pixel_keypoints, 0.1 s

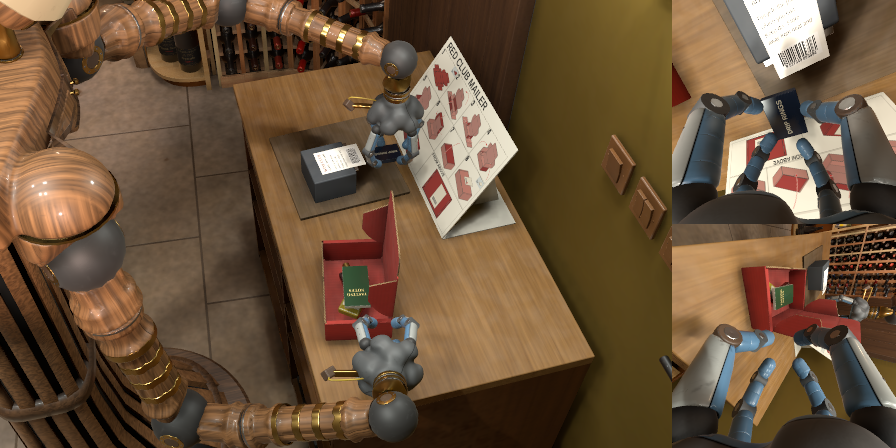R 95 221 1600, 0 -34 94, 70 -67 -25, 45, tips 0 -33 179, 33 0 178, 0 32 179, -33 0 179. L 140 -176 1971, 1 64 77, -63 -59 50, 52, tips 0 44 179, 51 -2 178, 0 -28 177, -42 0 176. Base. Camera 2329, 0 -64 -77

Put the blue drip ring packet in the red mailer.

R550711500534682501560648500t500500500i500500500m500500500r500500500 L558334498548379496564397499t500491497i492508498m498505498r499500500 B500500500
